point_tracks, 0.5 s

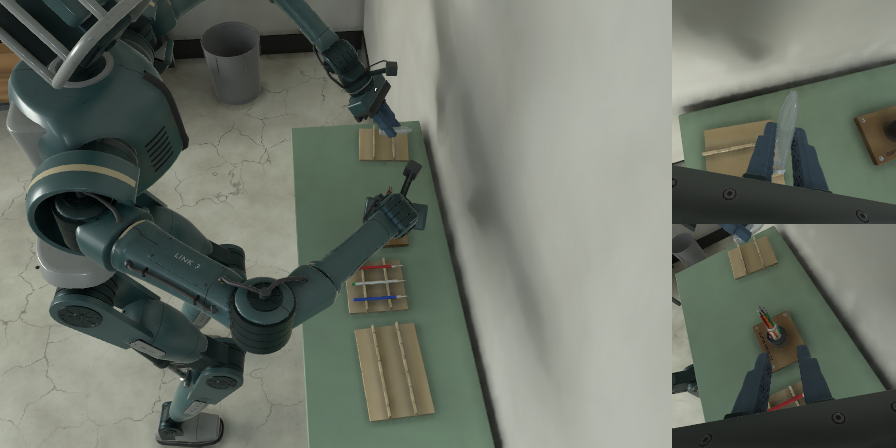R 119 -25 1282, 10 -5 99, 99 14 -10, 28. L 130 -220 1500, 58 67 47, -40 73 -55, 17. Base. Camera 1154, 0 -62 -79
0: (394.5, 212.7, 1.162)
1: (383.3, 208.7, 1.284)
2: (407.4, 212.1, 1.279)
10: (362.4, 87.7, 1.444)
11: (388.8, 132.8, 1.490)
12: (394.4, 122.3, 1.510)
base: (0.000, 0.000, 0.000)

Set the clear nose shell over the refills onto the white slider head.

0: (394.5, 212.8, 1.163)
1: (383.4, 208.8, 1.284)
2: (407.4, 212.2, 1.279)
10: (360.0, 84.8, 1.452)
11: (390.5, 129.9, 1.465)
12: (398.4, 121.7, 1.480)
